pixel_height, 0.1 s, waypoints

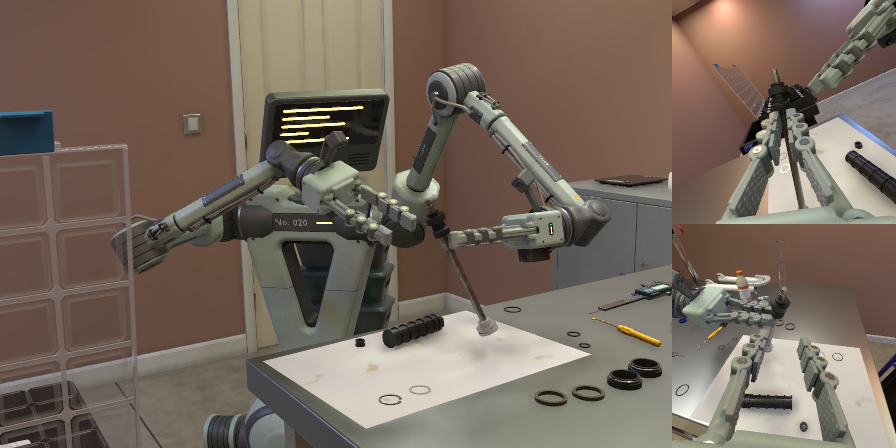R 77 211 1081, 67 36 -65, -74 26 -62, 41. L 166 226 1037, -90 -1 -43, -42 21 88, 9. Camera 402, -1 19 98, 100 3 0

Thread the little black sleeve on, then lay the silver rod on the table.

R378249153509492522497 L456239176501500499491
